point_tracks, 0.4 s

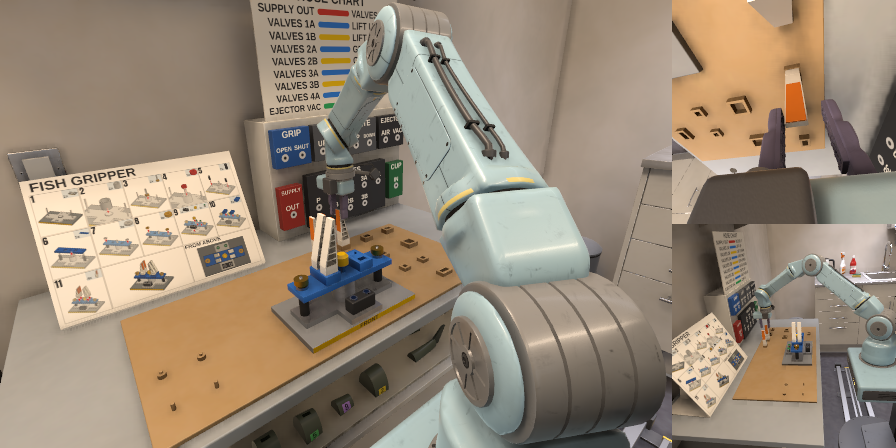R 17 -27 868, 7 93 36, -60 -25 76, 33. Base. Camera 410, -6 -93 -37
0: (338.8, 163.9, 0.825)
1: (348.4, 214.5, 0.848)
2: (335.4, 209.6, 0.888)
base: (0.000, 0.000, 0.000)

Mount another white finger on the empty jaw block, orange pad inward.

0: (338.5, 165.8, 0.828)
1: (348.1, 216.1, 0.851)
2: (335.1, 211.2, 0.891)
